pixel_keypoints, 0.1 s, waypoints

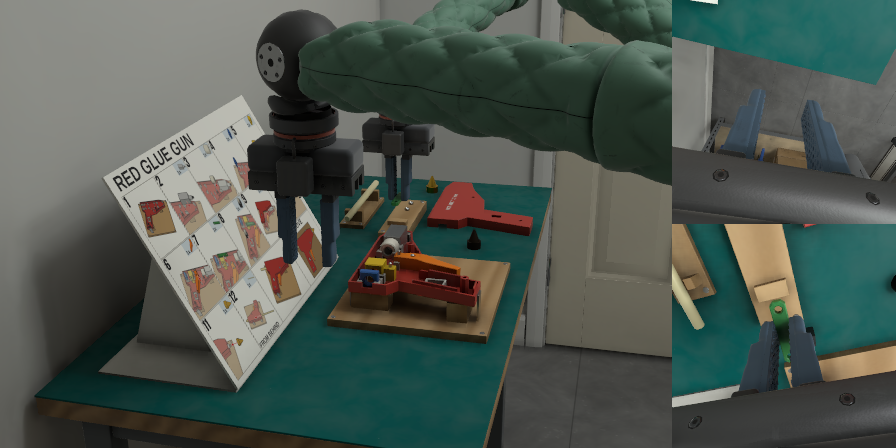R 105 -53 1559, 3 93 36, 95 8 -30, 11. L -28 29 990, 3 93 36, 96 7 -28, 32. Base. Camera 594, -3 -93 -36

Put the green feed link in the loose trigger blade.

R559356421553467422565469424 L467379499495544500449538500 B500500500
